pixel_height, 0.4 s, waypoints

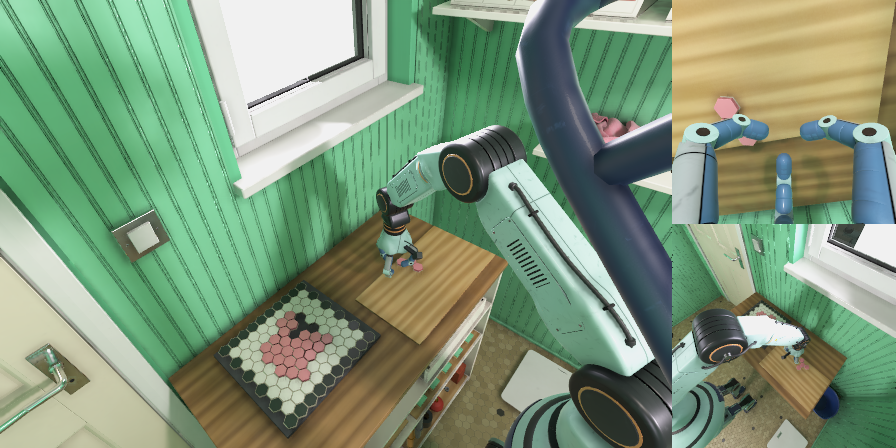R 98 819 733, 0 100 -2, -100 0 -9, 38, tips 0 -27 133, 23 14 132, -24 14 133. Base. Camera 872, -6 65 75, 100 9 0

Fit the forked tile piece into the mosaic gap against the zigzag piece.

R408255044501504500499t500500500i500500500m500499499 B500500500
